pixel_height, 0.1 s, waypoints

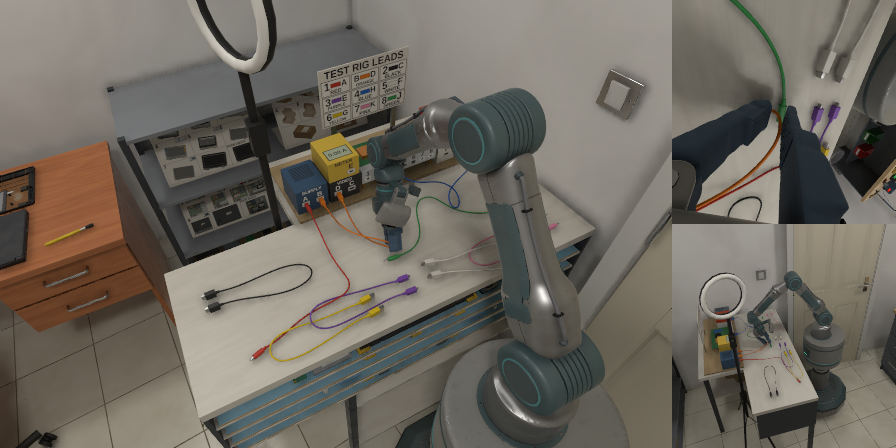R 104 835 695, 8 91 -41, 20 -41 -89, 17. Base. Camera 873, -4 73 68, 100 6 0

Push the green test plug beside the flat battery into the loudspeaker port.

R394237061500499500500 B500499500
